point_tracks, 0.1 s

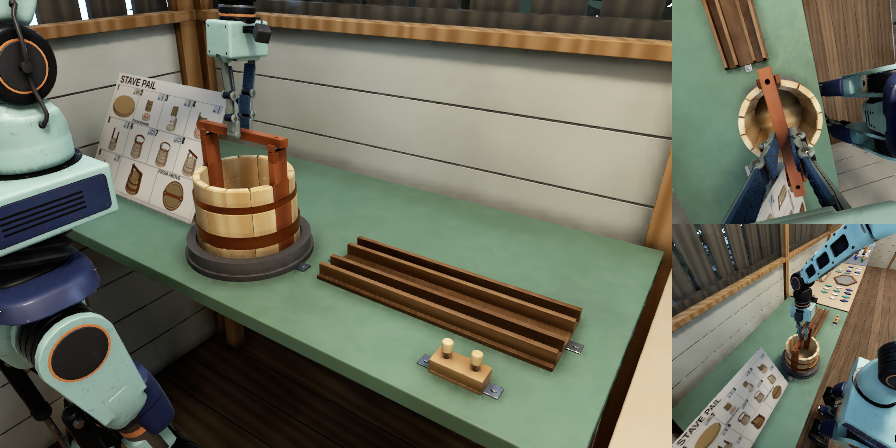R -178 -184 1005, -4 92 38, -59 29 -76, 19. Base. Camera 545, -1 -89 -45
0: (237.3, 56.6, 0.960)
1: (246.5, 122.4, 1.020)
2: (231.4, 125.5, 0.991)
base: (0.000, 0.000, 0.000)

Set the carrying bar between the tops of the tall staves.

0: (231.9, 60.9, 0.953)
1: (242.0, 126.2, 1.014)
2: (234.2, 128.7, 0.999)
